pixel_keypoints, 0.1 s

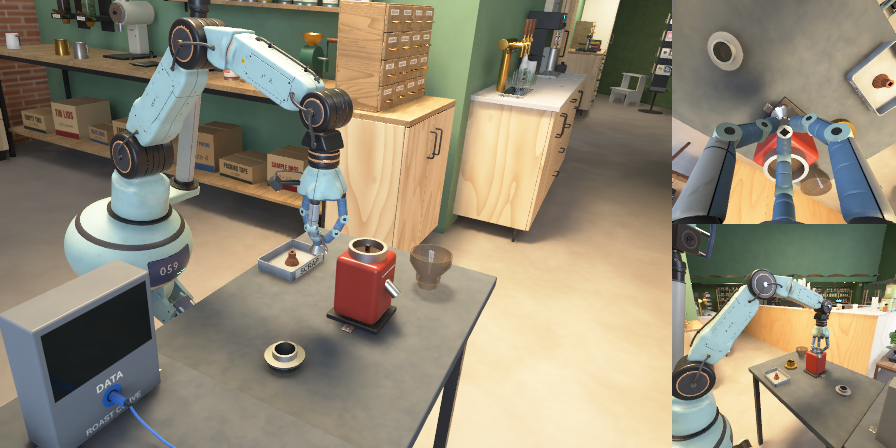R -32 25 1004, -6 91 40, 30 -37 88, 12, tips 0 -14 145, 13 7 145, -12 7 145. Base. Camera 626, 5 -91 -40

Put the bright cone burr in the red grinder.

R509411500502501503507494498t500520488i474486481m526485481 B500500500
